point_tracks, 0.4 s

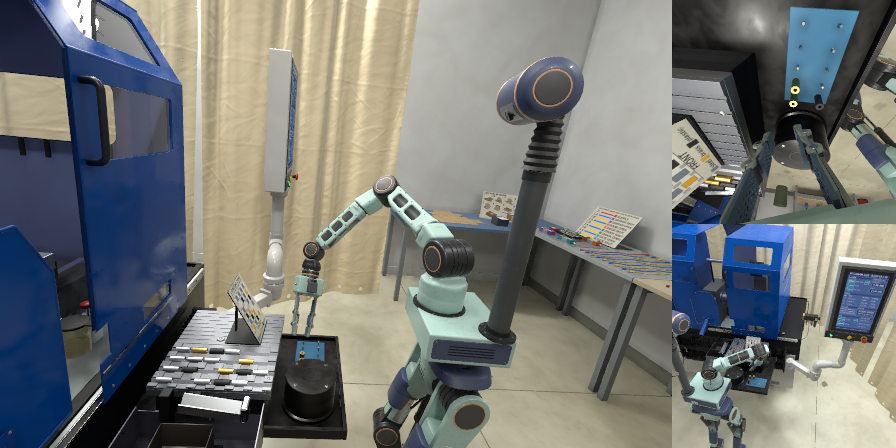R -121 370 1162, -14 96 -26, 89 24 38, 36. Base. Camera 1514, 9 -96 -26
0: (306.0, 294.0, 1.193)
1: (292.9, 327.7, 1.151)
2: (307.7, 329.6, 1.172)
base: (0.000, 0.000, 0.000)

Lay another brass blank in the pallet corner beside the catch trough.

0: (307.3, 298.7, 1.267)
1: (295.8, 330.6, 1.214)
2: (310.8, 332.3, 1.223)
